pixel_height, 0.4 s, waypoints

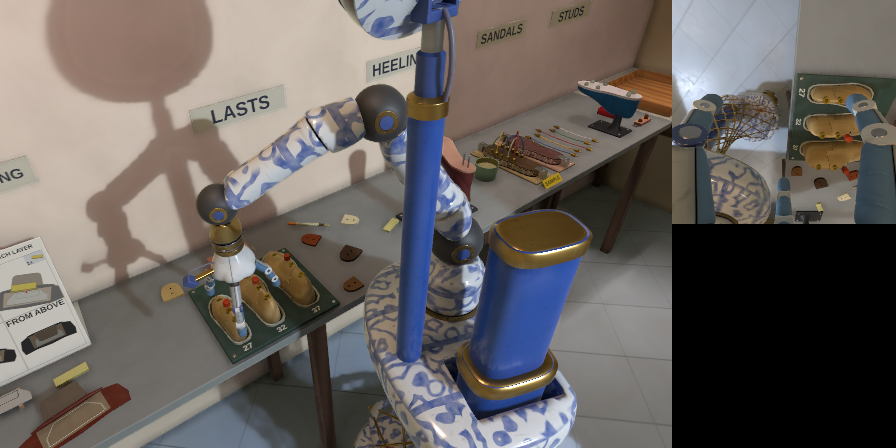R -231 694 679, 0 100 3, -14 -3 99, 142, tips 0 -82 146, 71 41 146, -71 41 146. Base. Camera 922, -3 59 80, 100 5 0

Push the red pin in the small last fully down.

done
